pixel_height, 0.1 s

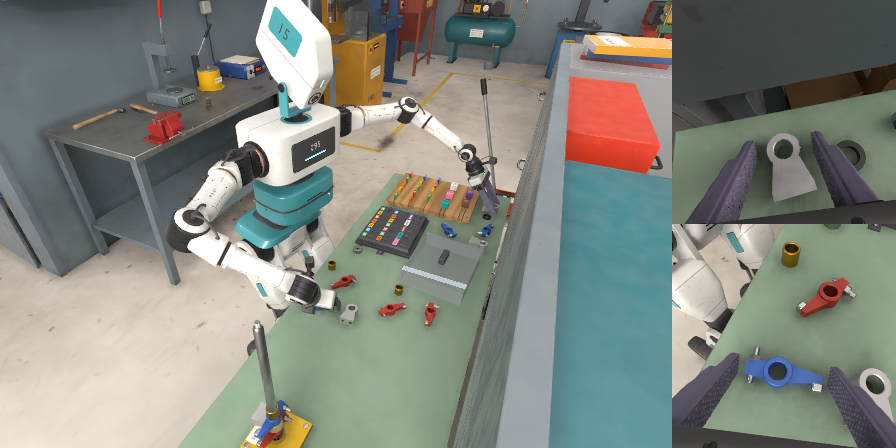R -49 897 844, 14 81 57, 97 1 -24, 101. L 659 897 1388, 51 81 -29, -49 0 -87, 63. Base. Camera 917, 0 58 82, 100 0 0

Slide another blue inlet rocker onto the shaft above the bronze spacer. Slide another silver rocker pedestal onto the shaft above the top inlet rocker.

R319303020500500500470 L493206019500501500464 B500500500
